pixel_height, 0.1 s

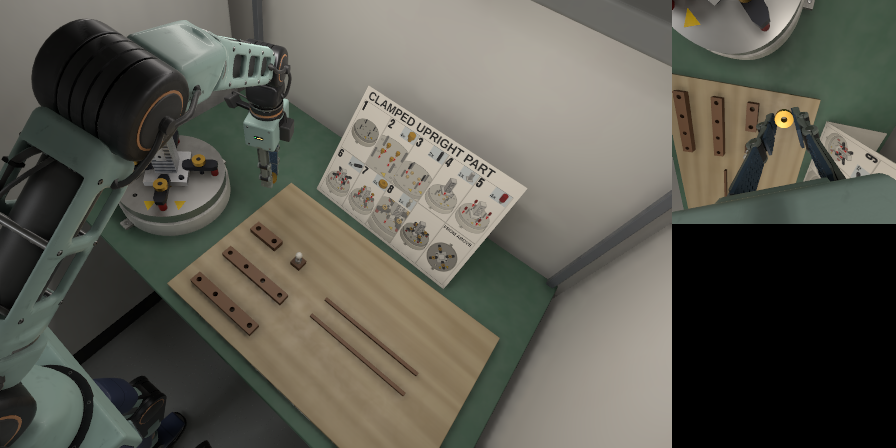R -71 680 574, 1 100 -1, 24 1 97, 29. Base. Camera 821, 10 83 55, 99 -12 0

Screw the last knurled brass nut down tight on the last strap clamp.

R249159152501466501471
